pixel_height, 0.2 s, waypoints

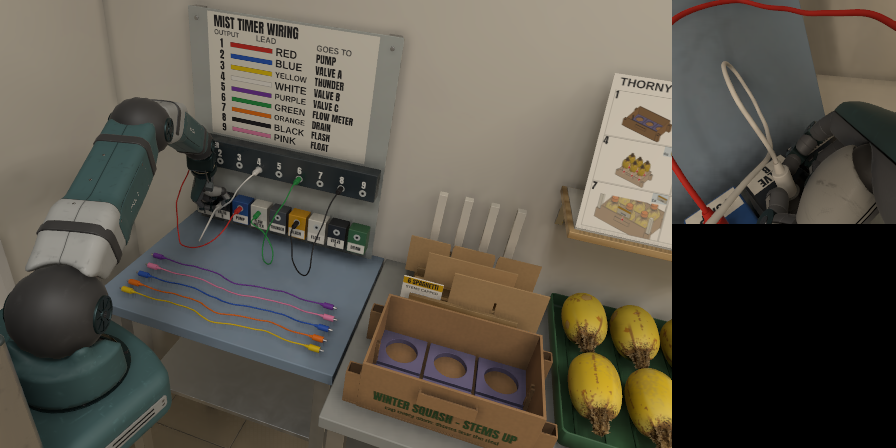R -252 698 1191, 61 71 35, -79 57 23, 6, tips 18 33 106, 19 63 109, 7 46 63. Camera 779, 4 52 85, 100 -9 0

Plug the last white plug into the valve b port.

R218205088498500500499t500501499i500499499m500500500
